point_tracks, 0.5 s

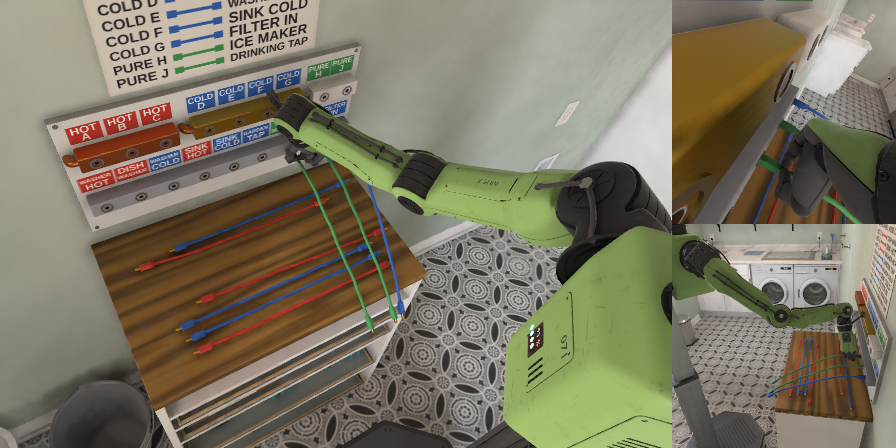R -92 -147 1200, -45 49 74, 77 -21 61, 0, tips 17 38 107, 19 53 109, 7 45 63, -11 44 55. Base. Camera 1904, 13 -59 -80
0: (317.5, 128.2, 1.110)
1: (292.2, 161.1, 1.194)
2: (299.1, 159.9, 1.206)
3: (0.017, 0.038, 0.107)
4: (0.019, 0.053, 0.109)
5: (0.007, 0.045, 0.063)
6: (-0.011, 0.044, 0.055)
base: (0.000, 0.000, 0.000)

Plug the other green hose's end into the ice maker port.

0: (318.5, 130.1, 1.109)
1: (292.5, 162.9, 1.191)
2: (301.6, 161.2, 1.207)
3: (0.017, 0.030, 0.108)
4: (0.017, 0.064, 0.108)
5: (0.007, 0.044, 0.070)
6: (-0.010, 0.040, 0.066)
base: (0.001, 0.000, 0.000)
